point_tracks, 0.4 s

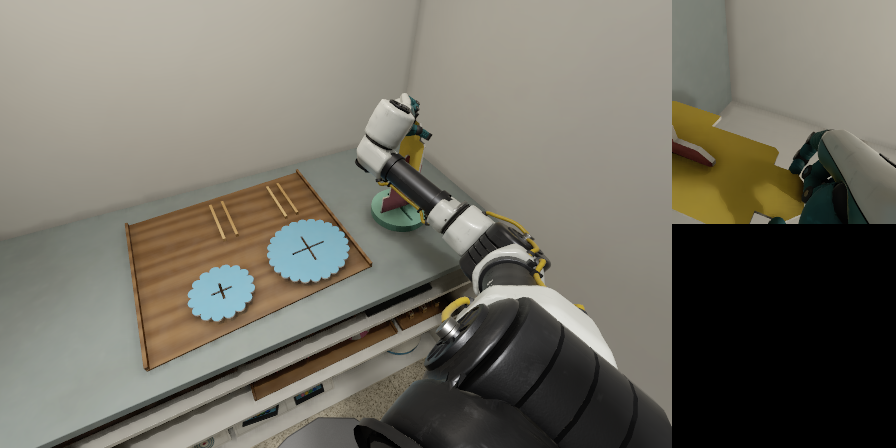R 206 -235 787, 80 5 60, -43 -65 62, 26, tips 17 19 107, 16 76 107, 7 45 63, -10 43 56, -22 42 51. Base. Head -45 45. Camera 678, 0 -70 -71
0: (384.2, 114.8, 0.716)
1: (424.5, 131.5, 0.773)
2: (413.5, 122.8, 0.802)
3: (0.017, 0.019, 0.107)
4: (0.016, 0.076, 0.107)
5: (0.007, 0.045, 0.063)
6: (-0.010, 0.043, 0.056)
7: (-0.022, 0.042, 0.051)
base: (0.000, 0.000, 0.000)
head: (-0.784, 0.785)

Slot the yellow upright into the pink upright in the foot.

0: (383.7, 126.0, 0.733)
1: (421.4, 140.0, 0.795)
2: (414.1, 133.8, 0.814)
3: (0.018, 0.036, 0.102)
4: (0.019, 0.058, 0.101)
6: (-0.010, 0.043, 0.057)
7: (-0.022, 0.042, 0.052)
base: (0.000, 0.000, -0.001)
head: (-0.782, 0.786)
